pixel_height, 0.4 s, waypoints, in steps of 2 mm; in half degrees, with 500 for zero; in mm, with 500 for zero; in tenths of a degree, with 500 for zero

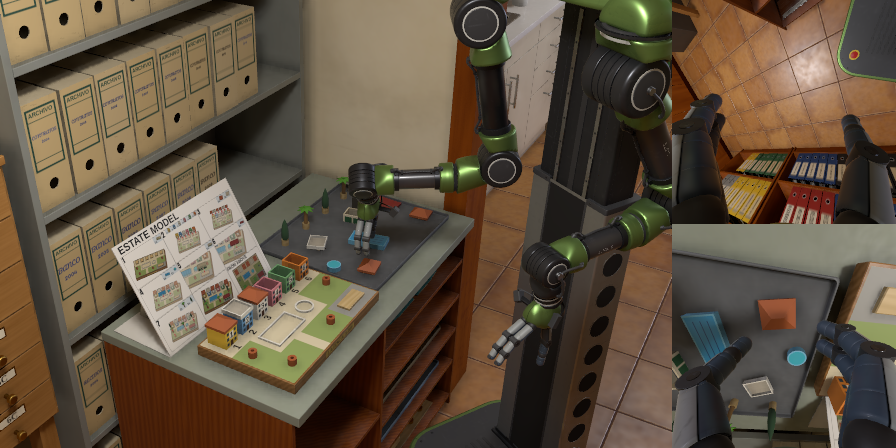R 91 1212 1902, -1 100 -1, -31 -1 -95, 72, tips 0 -45 145, 12 44 147, -12 44 147. L 402 1172 1371, -38 90 -22, 79 43 44, 126, tips 0 75 145, 12 -74 147, -12 -74 147. Base. Camera 2095, 0 52 85, 100 0 0

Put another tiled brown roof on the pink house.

R368263402501505499501t500500500i500501500m500500500 L518357461 B500500500
